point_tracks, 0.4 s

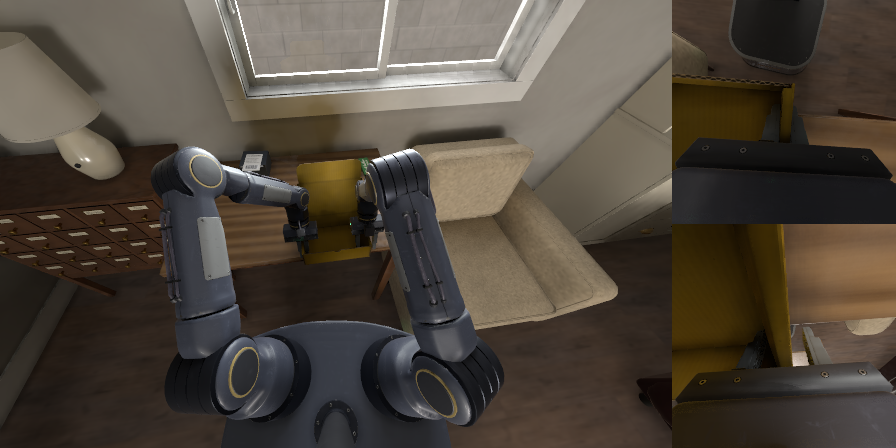R 111 82 829, 4 83 55, 99 -11 9, 48. L -113 106 807, 5 84 54, -99 12 -8, 9. Base. Head 0 54. Camera 1505, 0 -58 -81
0: (366.0, 217.7, 0.762)
1: (355.8, 246.2, 0.826)
2: (373.9, 244.0, 0.831)
10: (298.8, 224.5, 0.742)
11: (299.5, 252.9, 0.806)
12: (307.6, 251.9, 0.808)
base: (0.000, 0.000, 0.000)
head: (-0.001, 0.950)

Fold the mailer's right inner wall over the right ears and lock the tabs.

0: (366.6, 218.4, 0.767)
1: (362.0, 246.4, 0.831)
2: (369.5, 245.5, 0.833)
10: (298.7, 224.6, 0.743)
11: (300.4, 252.9, 0.806)
12: (305.9, 252.2, 0.808)
